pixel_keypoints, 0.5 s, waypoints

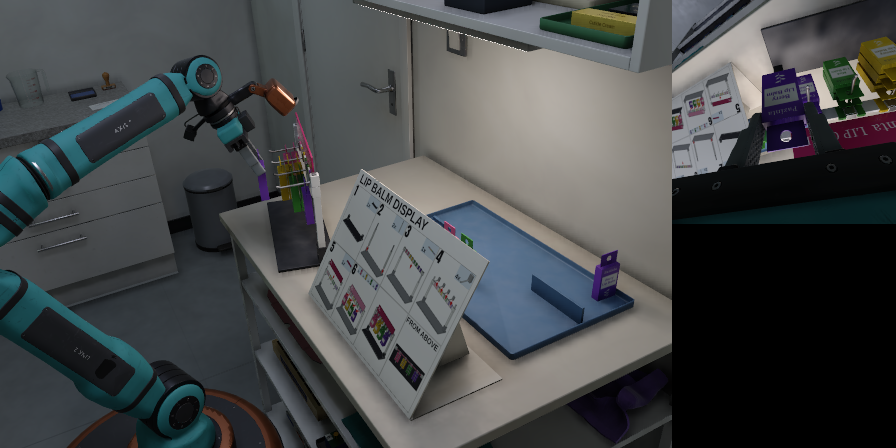R -169 -129 1366, 50 72 48, -16 -47 87, 45. Base. Camera 809, -8 -87 -49

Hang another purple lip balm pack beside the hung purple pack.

R400393557429462559428446552 B500500500
